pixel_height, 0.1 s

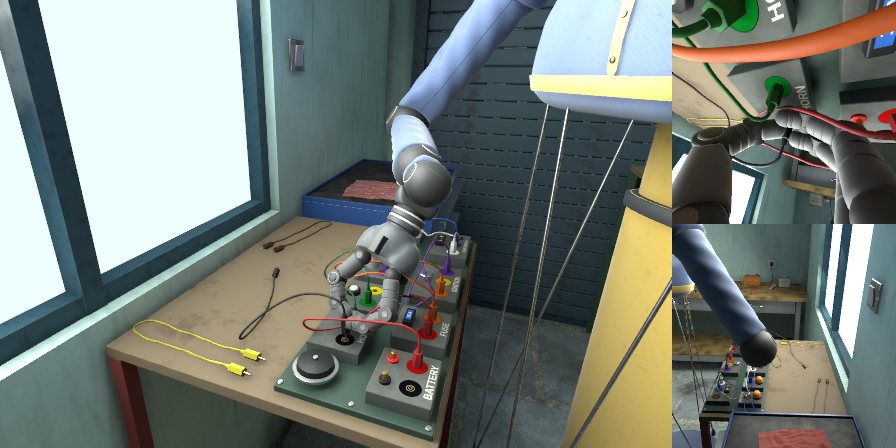R 21 388 561, -50 81 -30, 69 16 -71, 0, tips 0 -10 160, 15 -1 158, -15 17 162. Base. Camera 453, 0 36 93, 100 -1 0

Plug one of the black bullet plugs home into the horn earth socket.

R346321064t500511492i500497497m500486493 B500500500
